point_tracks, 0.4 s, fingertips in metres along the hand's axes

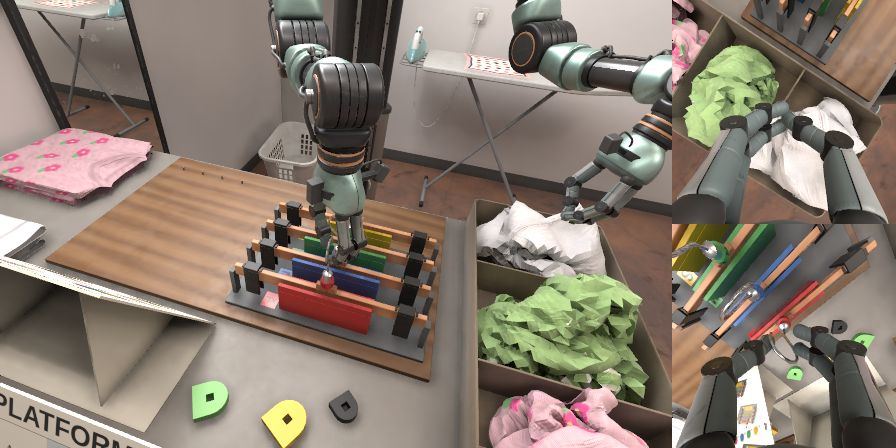R -5 35 547, -7 76 64, 57 56 -60, 19, tips 0 -19 145, 12 18 147, -12 18 147. L 407 -18 606, -46 74 49, -23 -64 74, 0, tips 0 6 144, 12 -3 146, -12 -3 146. Base. Camera 1397, 6 -76 -64
0: (337.4, 180.4, 0.470)
1: (324.6, 237.9, 0.559)
2: (338.9, 253.1, 0.535)
3 thumb: (0.000, -0.019, 0.145)
4 index: (0.012, 0.018, 0.147)
5 middle: (-0.012, 0.018, 0.147)
10: (632.5, 154.7, 0.547)
11: (567.1, 209.2, 0.613)
12: (575.5, 216.3, 0.598)
13 thumb: (0.000, 0.006, 0.144)
14 index: (0.012, -0.003, 0.146)
15 middle: (-0.012, -0.003, 0.146)
base: (0.000, 0.000, 0.000)

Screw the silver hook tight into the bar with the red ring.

0: (337.7, 182.6, 0.466)
1: (335.6, 239.5, 0.558)
2: (328.3, 256.2, 0.529)
3 thumb: (0.000, -0.018, 0.145)
5 middle: (-0.012, 0.017, 0.147)
10: (632.5, 154.7, 0.547)
11: (567.0, 209.1, 0.613)
12: (575.4, 216.3, 0.598)
13 thumb: (0.000, 0.005, 0.144)
14 index: (0.012, -0.002, 0.146)
15 middle: (-0.012, -0.002, 0.146)
